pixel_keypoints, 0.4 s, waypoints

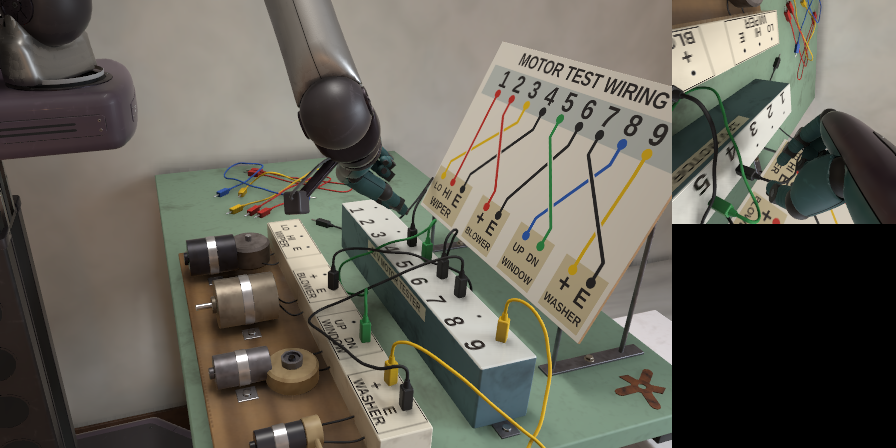R 81 -27 834, 68 52 52, -45 -26 85, 9, tips 15 30 124, 16 64 125, 7 44 74, -10 40 66, -21 39 60. Base. Camera 489, 0 -90 -43

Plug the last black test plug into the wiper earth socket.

R494305552540409539534404535t500500500i500500500m500499500r500500499l500500500 B500500500
